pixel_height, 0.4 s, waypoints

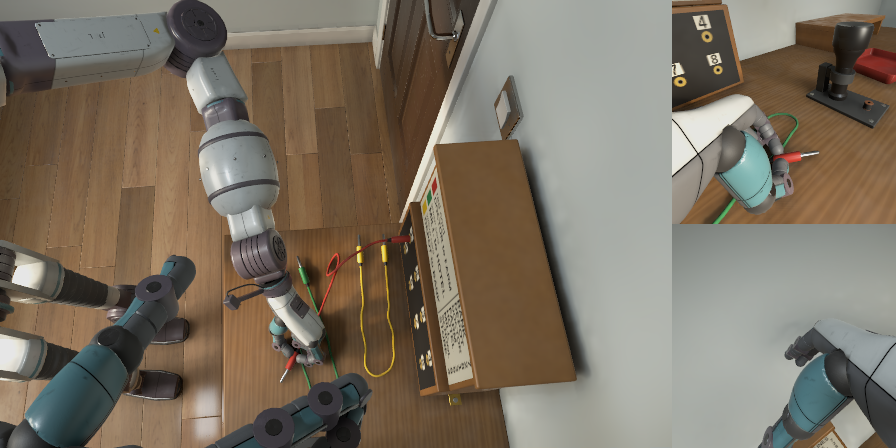R -48 318 49, 60 34 72, 80 -17 -58, 119, tips 21 -14 152, 30 130 154, 6 130 155. L -75 1077 127, -20 87 -44, -91 0 41, 0, tips 25 -52 132, 26 -80 133, 9 -54 90. Base. Camera 1078, 2 93 37, 100 -2 0

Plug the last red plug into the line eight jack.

R251336760t500500500m500500500 L290354012500500501501t501492495i501508497m500500494 B500500500
